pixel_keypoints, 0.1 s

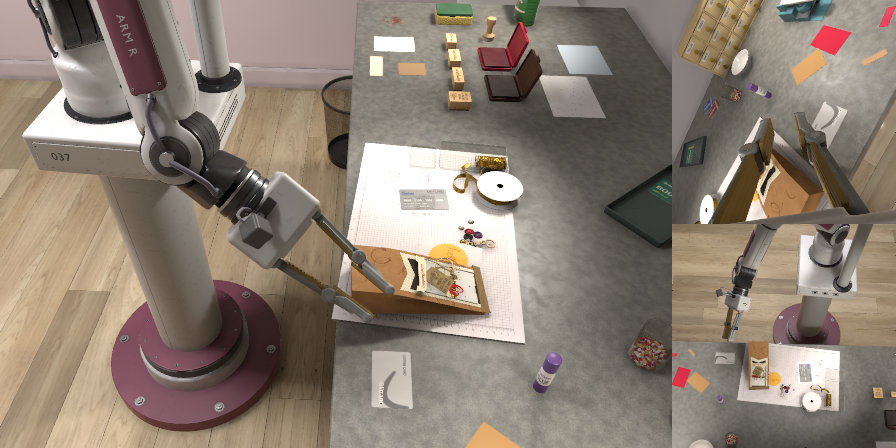R 40 87 679, 75 62 22, -63 78 -4, 28. Camera 1444, 0 -70 -71

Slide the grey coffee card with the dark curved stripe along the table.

R473566493562593527551648507
